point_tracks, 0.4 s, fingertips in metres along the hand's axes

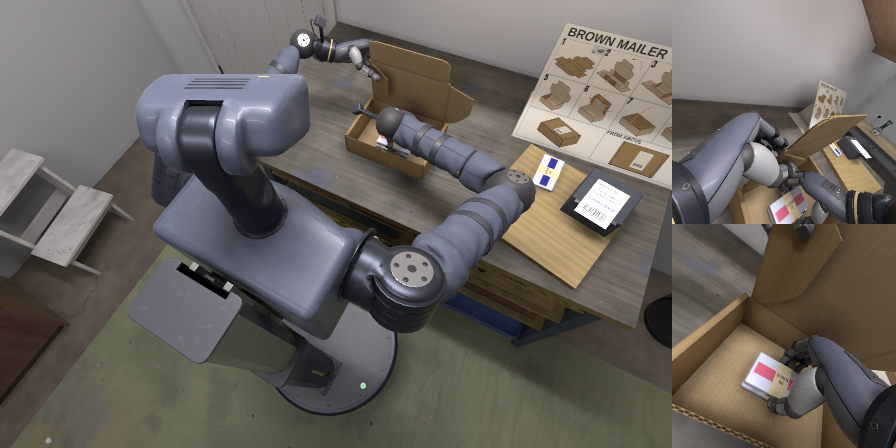R 177 -253 1080, 3 39 92, 50 -80 32, 55, tips 15 11 124, 21 81 125, 4 81 125, -12 82 122, -28 79 109. L 123 -412 986, 69 73 1, -70 67 -23, 11, tips 13 -27 124, 19 -52 125, 6 -53 126, -12 -53 120, -27 -51 109. Base. Camera 1722, -11 -42 -90
0: (400.0, 110.2, 0.970)
1: (388.8, 146.8, 1.068)
2: (400.3, 128.3, 1.092)
3 thumb: (0.015, 0.011, 0.124)
4 index: (0.021, 0.081, 0.125)
5 middle: (0.004, 0.081, 0.125)
6 ring: (-0.012, 0.082, 0.122)
7 little: (-0.028, 0.079, 0.109)
10: (349.9, 38.2, 0.985)
11: (376.6, 73.8, 0.983)
12: (384.2, 67.3, 0.990)
13 thumb: (0.013, -0.027, 0.124)
14 index: (0.019, -0.052, 0.125)
15 middle: (0.006, -0.053, 0.126)
16 ring: (-0.012, -0.053, 0.120)
17 little: (-0.027, -0.051, 0.109)
base: (0.000, 0.000, 0.000)

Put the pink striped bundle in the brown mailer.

0: (408.5, 92.0, 0.899)
1: (394.9, 137.0, 0.992)
2: (414.7, 112.6, 1.021)
3 thumb: (0.015, -0.001, 0.124)
4 index: (0.021, 0.094, 0.125)
5 middle: (0.004, 0.095, 0.125)
6 ring: (-0.012, 0.094, 0.122)
7 little: (-0.028, 0.096, 0.106)
10: (350.5, 33.0, 0.995)
11: (361.5, 76.2, 0.981)
12: (387.3, 62.4, 1.001)
13 thumb: (0.015, 0.003, 0.123)
14 index: (0.019, -0.088, 0.123)
15 middle: (0.005, -0.084, 0.125)
16 ring: (-0.012, -0.081, 0.122)
17 little: (-0.027, -0.083, 0.110)
